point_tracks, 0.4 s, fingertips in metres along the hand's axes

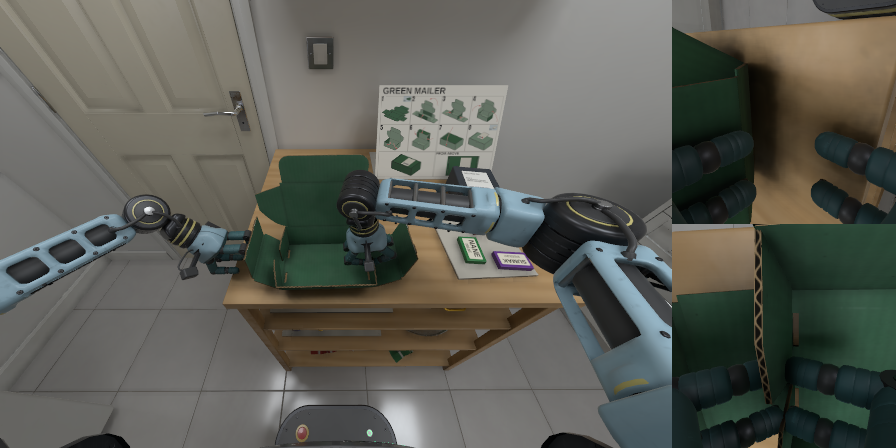R 85 87 562, 21 62 76, -98 14 15, 0, tips 19 -7 108, 19 7 108, -19 7 108, -19 -7 108. L -210 92 551, 65 49 57, -76 47 46, 36, tips 19 26 110, 19 -26 110, -19 -26 110, -19 26 110. Base. Head 0 47. Camera 501, 0 -68 -73
0: (364.0, 229.4, 0.471)
1: (373.4, 257.9, 0.560)
2: (365.3, 258.9, 0.563)
3 thumb: (0.019, -0.007, 0.108)
4 index: (0.019, 0.007, 0.108)
5 middle: (-0.019, 0.007, 0.108)
6 ring: (-0.019, -0.007, 0.108)
10: (199.0, 238.5, 0.482)
11: (241.9, 265.5, 0.563)
12: (255.2, 256.6, 0.538)
13 thumb: (0.019, 0.026, 0.110)
14 index: (0.019, -0.026, 0.110)
15 middle: (-0.019, -0.026, 0.110)
16 ring: (-0.019, 0.026, 0.110)
base: (0.000, 0.000, 0.000)
head: (-0.002, 0.821)

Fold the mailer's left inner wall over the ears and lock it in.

0: (364.0, 229.4, 0.470)
1: (373.4, 257.9, 0.560)
2: (365.3, 258.9, 0.563)
3 thumb: (0.019, -0.001, 0.104)
4 index: (0.019, -0.002, 0.101)
5 middle: (-0.019, -0.001, 0.101)
6 ring: (-0.019, 0.002, 0.101)
10: (214.8, 232.0, 0.469)
11: (258.8, 259.6, 0.547)
12: (272.2, 249.3, 0.519)
13 thumb: (0.019, 0.027, 0.111)
14 index: (0.019, -0.027, 0.110)
16 ring: (-0.019, 0.026, 0.111)
head: (0.001, 0.820)
